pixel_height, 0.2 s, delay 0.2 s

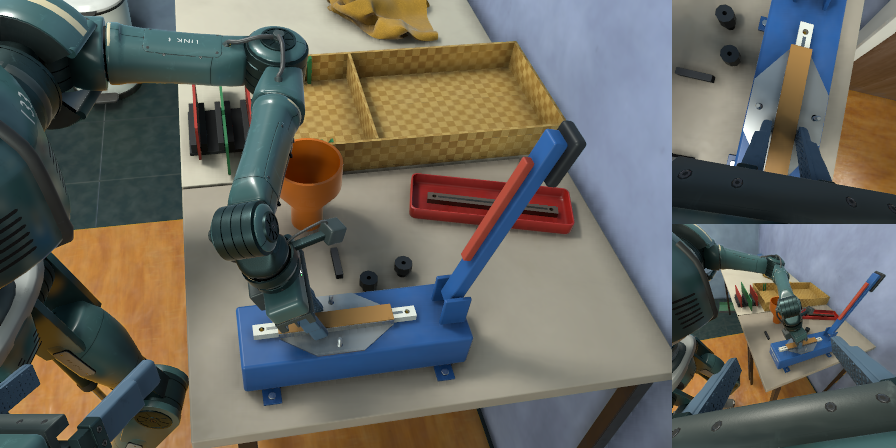R -181 488 273, 32 39 87, 91 -37 -17, 110. L 4 764 529, 40 91 7, 17 0 -99, 30. Base. Camera 847, 3 74 68, 100 -4 0

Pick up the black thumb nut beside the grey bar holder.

L314316086500500500511 B500500500
